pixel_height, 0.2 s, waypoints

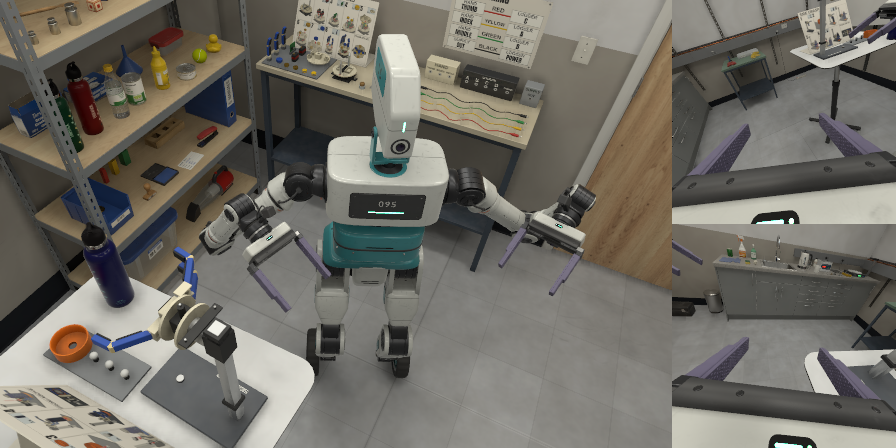R -32 994 738, 66 45 -60, -67 -1 -74, 128. L 528 994 798, -59 43 -68, -73 9 68, 128. Base. Camera 1134, 3 72 70, 100 -4 0

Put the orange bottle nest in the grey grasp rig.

R305289140500500500500 L526275141500500500500 B527498425
